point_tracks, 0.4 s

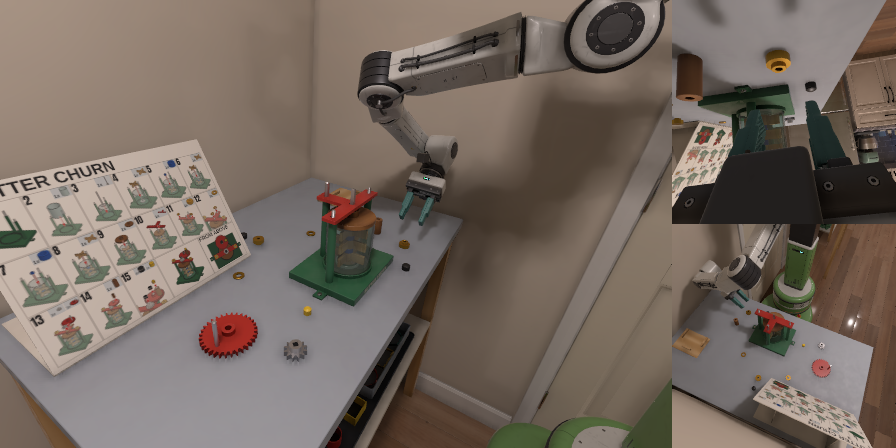R 204 -19 907, -44 86 -24, 85 32 -42, 44. Base. Camera 472, 6 -88 -46
0: (427.9, 178.7, 0.936)
1: (400.0, 212.3, 0.920)
2: (422.6, 219.6, 0.893)
base: (0.000, 0.000, 0.000)

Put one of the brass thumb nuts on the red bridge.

0: (430.1, 194.2, 0.967)
1: (399.7, 221.1, 0.937)
2: (420.8, 229.0, 0.904)
